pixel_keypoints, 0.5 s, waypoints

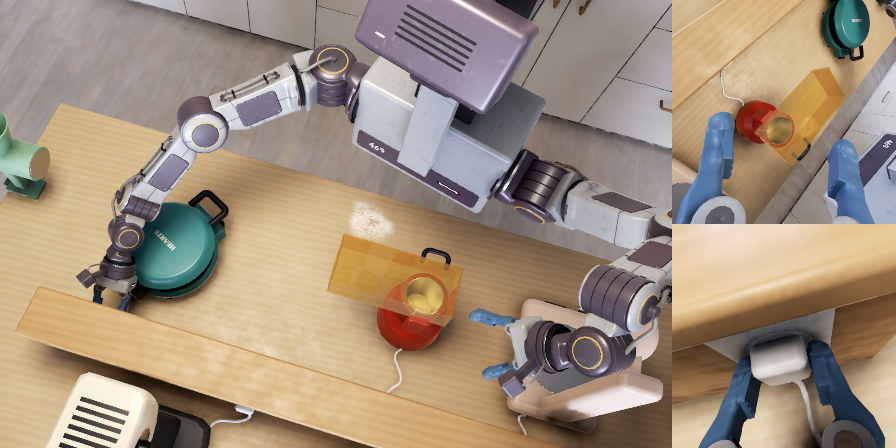R -468 184 1215, -29 93 22, -95 -31 6, 35. L 221 176 871, -60 12 79, -23 -97 -2, 72. Base. Camera 1322, 6 -41 -91

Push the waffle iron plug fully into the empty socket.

R285552501288639501257624501 L720682501
